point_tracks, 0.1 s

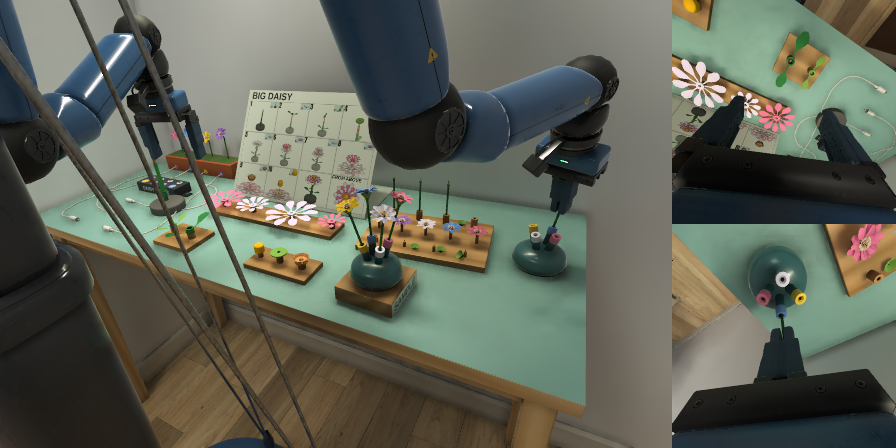R 400 -36 698, 23 72 65, -65 -38 65, 3. L -335 -152 830, 9 82 57, -98 -4 21, 94. Base. Camera 455, -7 -87 -48
0: (571.5, 145.3, 0.620)
1: (567.1, 205.1, 0.690)
2: (553.8, 200.6, 0.705)
10: (156.8, 93.8, 0.762)
11: (152.8, 150.9, 0.842)
12: (200.9, 150.9, 0.818)
base: (0.000, 0.000, 0.000)

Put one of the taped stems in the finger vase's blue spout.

0: (569.3, 150.1, 0.622)
1: (564.2, 208.9, 0.694)
2: (552.7, 204.9, 0.707)
10: (156.7, 93.9, 0.762)
11: (152.7, 151.0, 0.842)
12: (200.8, 150.9, 0.818)
